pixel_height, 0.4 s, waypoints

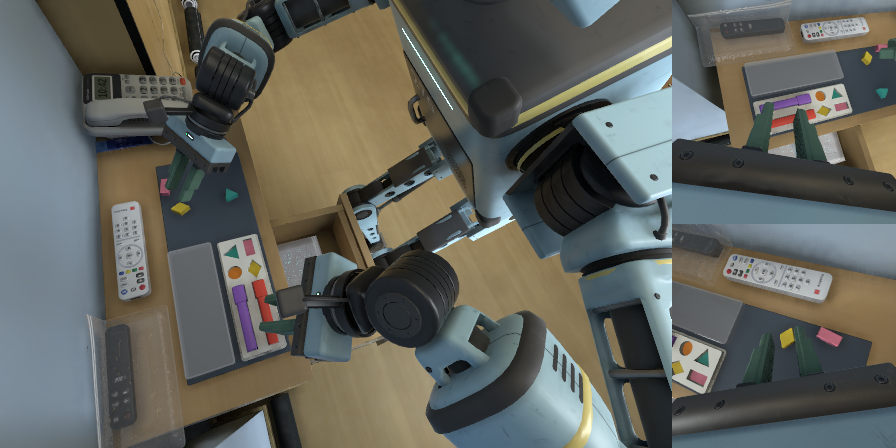R -206 532 321, -43 75 -50, -76 0 65, 25. L -21 454 93, -64 76 6, 10 0 100, 25. Base. Camera 721, 12 88 45, 99 -14 0

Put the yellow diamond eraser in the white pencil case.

R179195172500500500506 B500500500
